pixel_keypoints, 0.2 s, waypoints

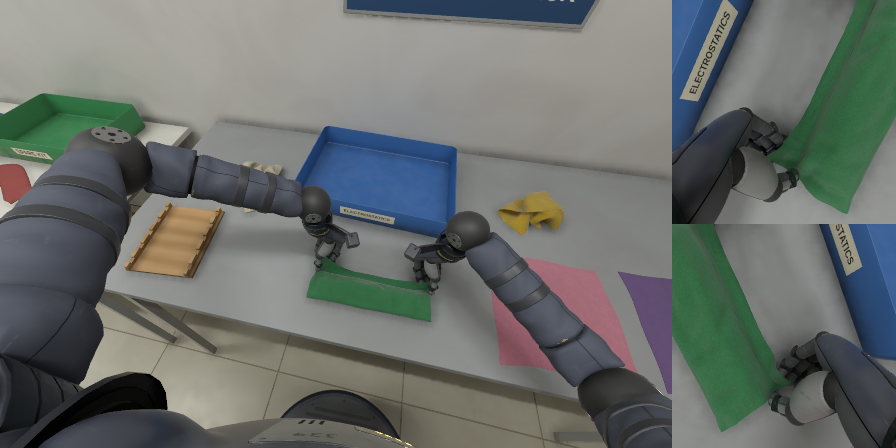R 224 151 665, 14 90 42, -26 -38 89, 17, tips 16 31 124, 21 63 125, 4 63 126, -13 63 122, -28 65 109. L -34 105 700, -32 82 48, -59 22 -77, 16, tips 15 -31 124, 21 -62 125, 4 -62 125, -12 -63 121, -28 -65 110. Base. Head 10 52. Camera 641, 0 -61 -79

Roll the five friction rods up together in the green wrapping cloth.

R592525498595594504588583494t500500500i500501500m500500500r500501500l500500500 L500501499479561497490552505t500500500i500499500m500499501r500499500l500500500 B500500500 E500500
